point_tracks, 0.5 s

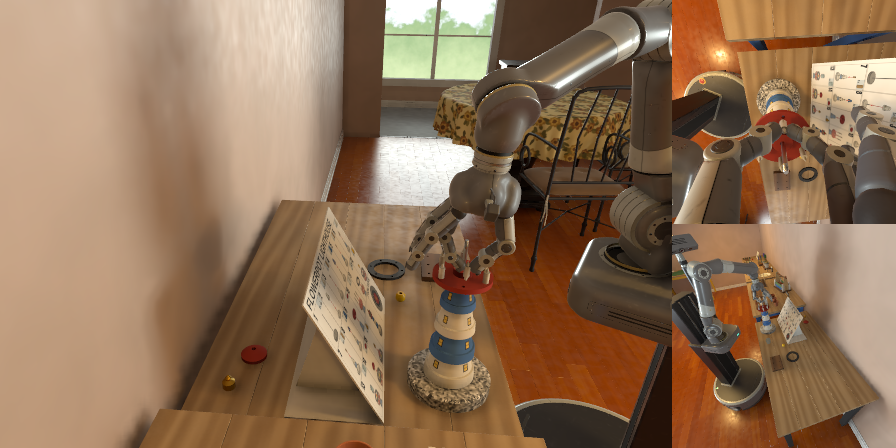R 233 65 878, -8 89 45, -98 -16 15, 4, tips 0 -15 175, 30 96 176, 0 12 178, -30 94 176. Base. Camera 759, 1 -90 -43
0: (482.1, 198.0, 0.823)
1: (474.6, 261.4, 0.876)
2: (460.5, 259.0, 0.880)
3: (0.000, -0.015, 0.175)
4: (0.030, 0.096, 0.176)
5: (0.000, 0.012, 0.178)
6: (-0.030, 0.094, 0.176)
base: (0.000, 0.000, 0.000)

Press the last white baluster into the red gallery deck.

0: (481.3, 202.0, 0.828)
1: (472.4, 264.9, 0.880)
2: (460.9, 262.9, 0.883)
3: (0.000, -0.004, 0.170)
5: (0.000, -0.006, 0.169)
